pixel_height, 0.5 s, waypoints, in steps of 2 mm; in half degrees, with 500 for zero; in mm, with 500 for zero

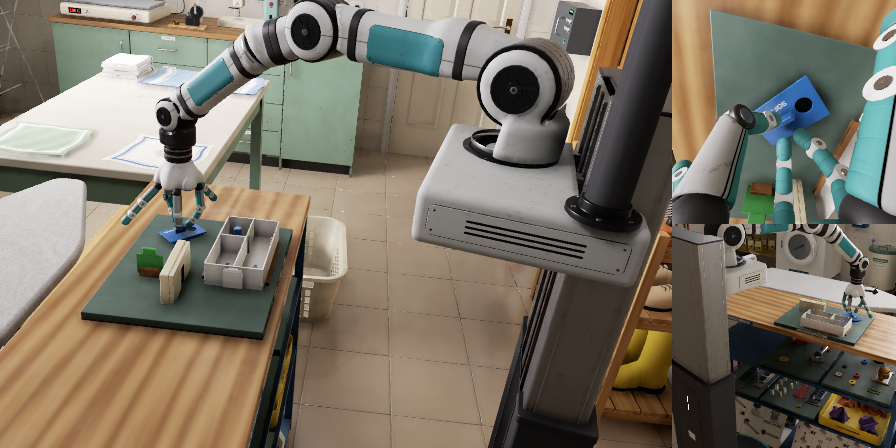R -299 641 1228, 0 100 0, 69 0 -72, 21, tips 0 -18 146, 113 -37 129, 11 15 147, -11 15 147, -113 -37 129. Camera 1582, 4 45 89, 100 -9 0

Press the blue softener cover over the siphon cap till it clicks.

R180225462501499500479t500510500i500500500m493491500r505492500l500499500
